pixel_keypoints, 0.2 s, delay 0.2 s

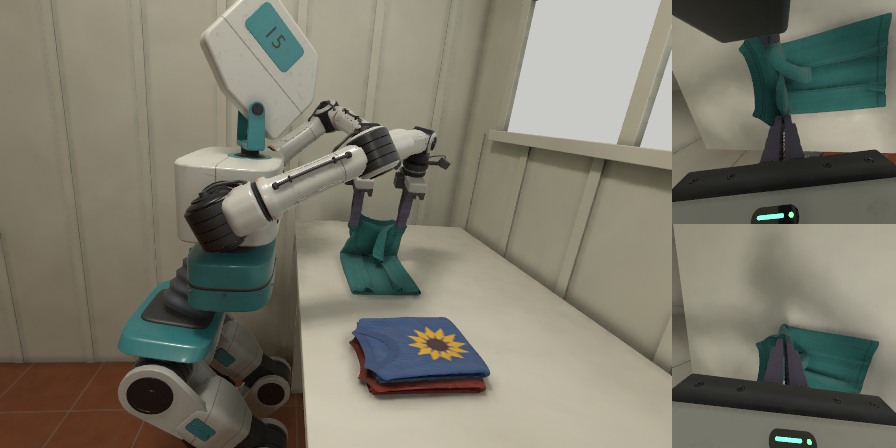R 192 -2 1089, -11 83 55, 6 56 -83, 4. L 53 -9 1073, -11 83 54, 6 55 -83, 4. Base. Camera 434, 9 -95 -29

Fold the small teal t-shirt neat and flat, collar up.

R570443511560494507562498513 L522438508517495511516491504 B500500492
